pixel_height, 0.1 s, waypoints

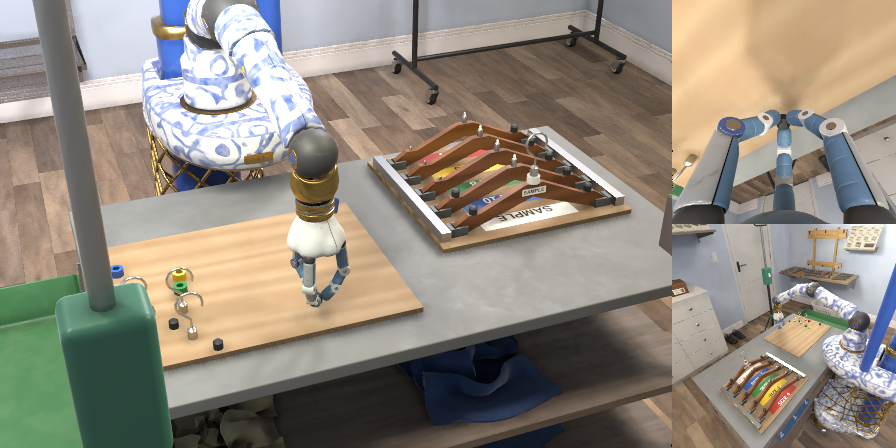R -46 867 1252, 0 100 0, 70 0 -71, 11, tips 0 -13 147, 10 6 147, -13 8 147. Base. Camera 921, -1 51 86, 100 2 0

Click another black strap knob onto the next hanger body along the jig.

R333274060501486499489t500508496i489494494m511493494 B500499500
